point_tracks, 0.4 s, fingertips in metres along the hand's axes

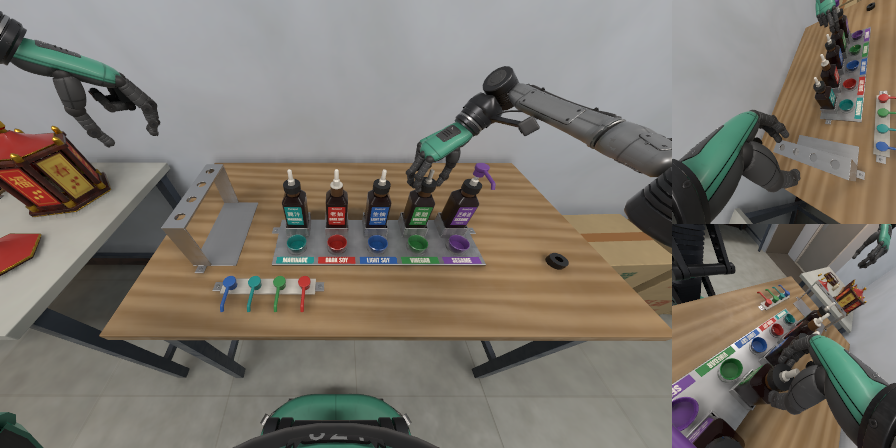R 226 -100 551, -1 68 74, -97 19 -18, 45, tips 15 17 125, 24 77 125, 6 77 126, -10 40 67, -21 39 60. L -369 -163 400, 0 68 73, -73 50 -47, 52, tips 15 -13 124, 24 -80 125, 6 -80 125, -10 -40 66, -22 -39 60. Base. Head 0 41. Camera 517, 0 -68 -74
0: (445.2, 135.4, 0.462)
1: (438.7, 180.4, 0.557)
2: (415.1, 184.5, 0.545)
3 thumb: (0.015, 0.017, 0.125)
4 index: (0.024, 0.077, 0.125)
5 middle: (0.006, 0.077, 0.126)
6 ring: (-0.010, 0.040, 0.067)
7 little: (-0.021, 0.039, 0.060)
10: (70.5, 47.3, 0.313)
11: (104.0, 138.1, 0.384)
12: (150.8, 125.6, 0.417)
13 thumb: (0.015, -0.013, 0.124)
14 index: (0.024, -0.080, 0.125)
15 middle: (0.006, -0.080, 0.125)
16 ring: (-0.010, -0.040, 0.066)
17 little: (-0.022, -0.039, 0.060)
base: (0.000, 0.000, 0.000)
head: (-0.001, 0.723)

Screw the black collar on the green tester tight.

0: (445.0, 135.3, 0.462)
1: (438.4, 180.3, 0.556)
2: (415.7, 184.3, 0.545)
3 thumb: (0.015, 0.019, 0.124)
4 index: (0.024, 0.074, 0.125)
5 middle: (0.006, 0.074, 0.126)
6 ring: (-0.010, 0.040, 0.066)
10: (70.4, 47.0, 0.312)
11: (103.9, 138.0, 0.383)
12: (151.0, 125.5, 0.417)
14 index: (0.023, -0.080, 0.125)
16 ring: (-0.010, -0.041, 0.066)
17 little: (-0.021, -0.039, 0.060)
